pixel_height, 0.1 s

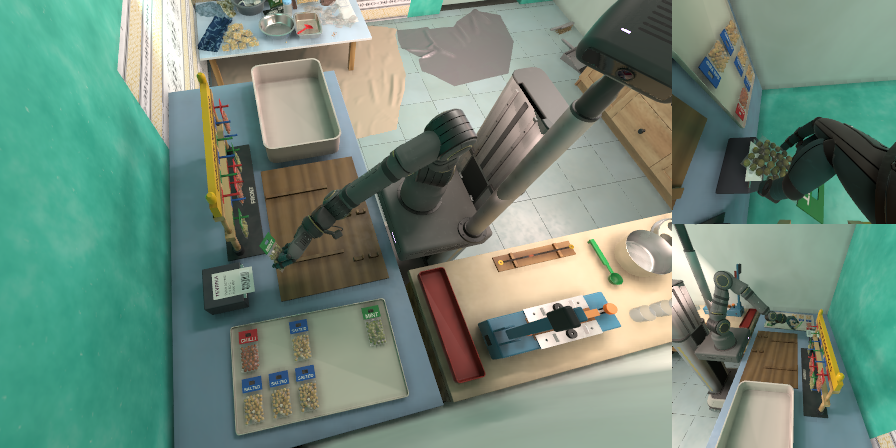R -126 851 313, -69 72 -2, -30 -32 -90, 31, tips 13 8 104, 13 68 106, 5 37 59. Base. Camera 1001, 3 90 44, 100 -3 0

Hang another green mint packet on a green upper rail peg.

R269232170512483518485t500503500i500497500m500500501
